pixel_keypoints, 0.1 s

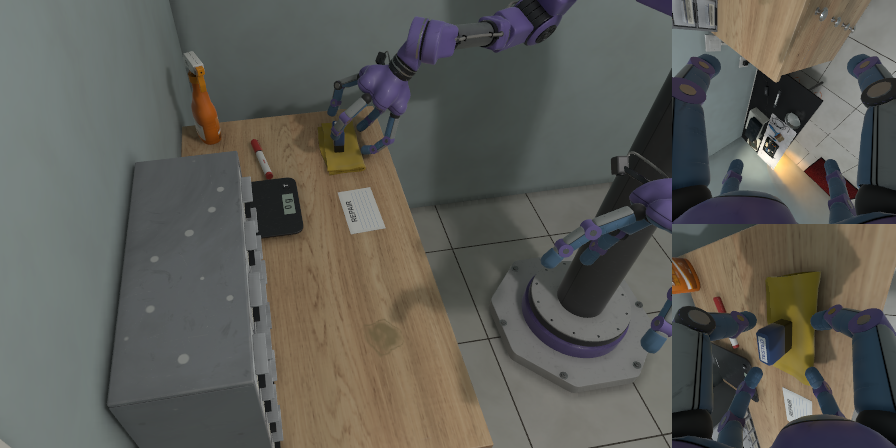R 34 -224 1282, -57 59 58, 64 75 -14, 100, tips 0 -60 179, 59 0 179, 0 59 178, -60 0 179. L 396 96 763, -46 79 39, 7 -41 91, 195, tips 0 110 179, 110 0 179, 0 -110 179, -110 0 179. Camera 866, -1 -67 -75

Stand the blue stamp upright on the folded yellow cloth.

R549281480500309482536369481t500496500i505500500m500505500r497500500 L838500500
